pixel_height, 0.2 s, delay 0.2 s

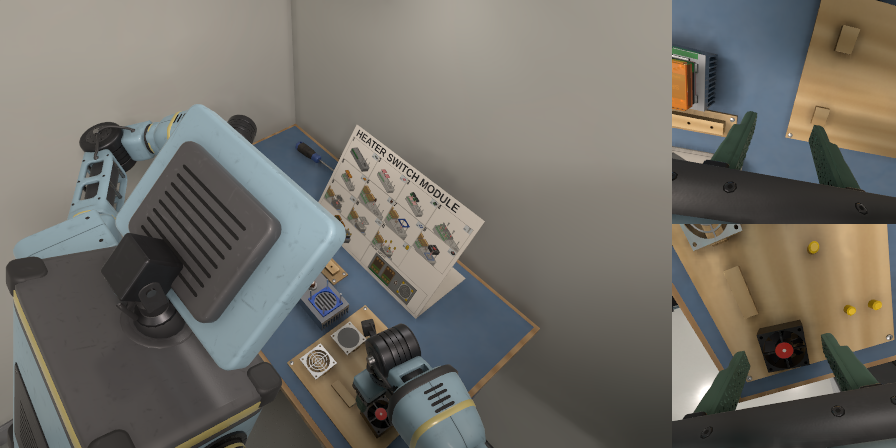R 119 891 312, 0 100 1, 83 -1 56, 75. L -192 846 790, 1 100 0, -62 1 78, 55. Base. Camera 973, 3 76 64, 100 -4 0

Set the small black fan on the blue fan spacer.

R382408057499501500500 L249199127500500500500 B500500500
